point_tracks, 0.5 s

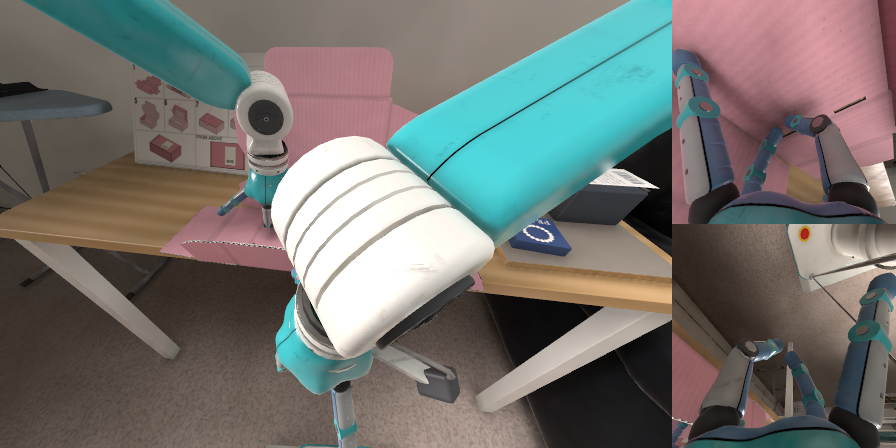R -21 149 255, -17 66 73, -93 15 -35, 7, tips 0 -10 123, 95 0 109, 0 10 123, -99 0 105. L -123 -6 444, -14 68 72, 1 72 -69, 7, tips 0 10 122, 95 0 110, 0 -11 123, -96 0 108. Base. Head 2 40. Camera 1036, 0 -77 -64
0: (333.5, 316.2, 0.167)
1: (327.8, 349.6, 0.260)
2: (304.9, 358.2, 0.250)
3: (0.000, -0.010, 0.123)
4: (0.095, 0.000, 0.109)
5: (0.000, 0.010, 0.123)
6: (-0.099, 0.000, 0.105)
10: (268.5, 167.8, 0.358)
11: (271.6, 224.8, 0.435)
12: (274.0, 215.0, 0.454)
13: (0.000, 0.010, 0.122)
14: (0.095, 0.000, 0.110)
15: (0.000, -0.011, 0.123)
16: (-0.096, 0.000, 0.108)
base: (0.000, 0.000, 0.000)
head: (0.036, 0.695)

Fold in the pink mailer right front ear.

0: (381.1, 320.7, 0.164)
1: (363.3, 353.5, 0.257)
2: (341.7, 364.3, 0.247)
4: (0.097, 0.000, 0.108)
5: (0.000, 0.011, 0.123)
6: (-0.096, 0.000, 0.108)
10: (268.8, 173.0, 0.360)
11: (270.8, 232.7, 0.430)
12: (275.0, 216.2, 0.461)
13: (0.000, 0.029, 0.129)
14: (0.097, 0.000, 0.107)
15: (0.000, -0.012, 0.123)
16: (-0.097, 0.000, 0.108)
